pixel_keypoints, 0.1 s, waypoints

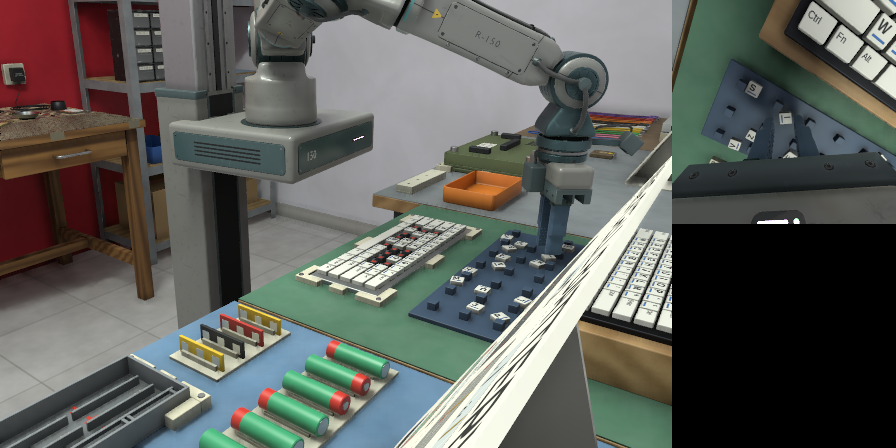R 303 25 808, -1 94 34, 2 34 -94, 24. Base. Camera 324, 1 -94 -33

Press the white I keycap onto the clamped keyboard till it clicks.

R721412502704525501715542501 B500500500
